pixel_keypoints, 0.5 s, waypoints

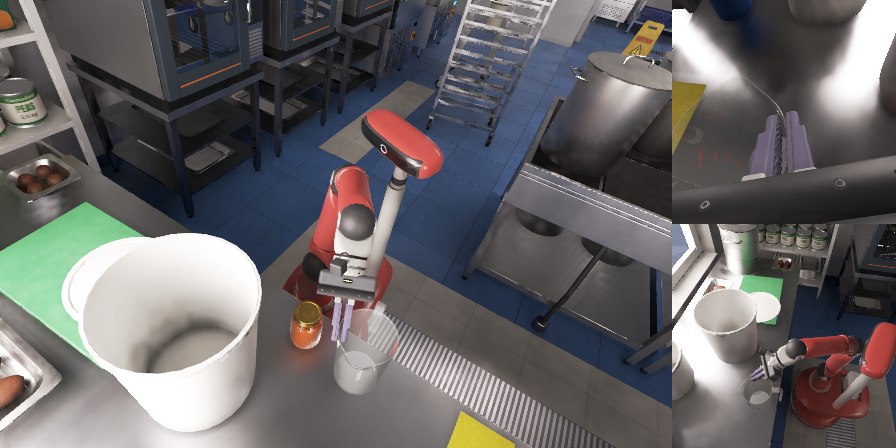R 7 216 736, -15 98 -9, -99 -15 6, 7. Camera 829, 12 -70 -70

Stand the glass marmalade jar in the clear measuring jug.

R512571501517666500488659502
